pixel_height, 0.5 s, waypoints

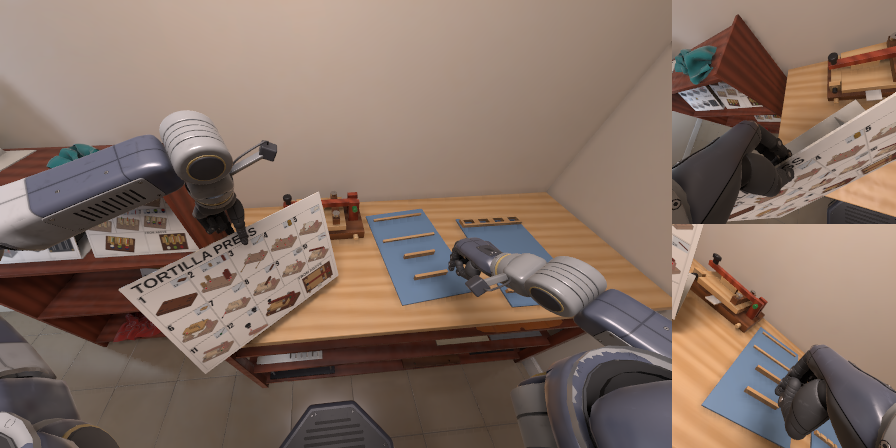R 295 481 316, -3 98 20, -17 -21 96, 0, tips 21 44 80, 17 48 124, 6 44 75, -10 40 66, -22 38 59. L -202 366 316, 18 97 -19, 65 -26 -71, 0, tips 15 -39 124, 24 -51 125, 3 -52 125, -10 -43 55, -22 -42 50. Base. Camera 702, 0 72 70, 100 0 0

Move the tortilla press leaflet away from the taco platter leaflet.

R452267220t500499500i500500500m500500499r500499501l500500500 L269235326501536500500t504468483i495517491m501515492r500500500l501501501 B500500500
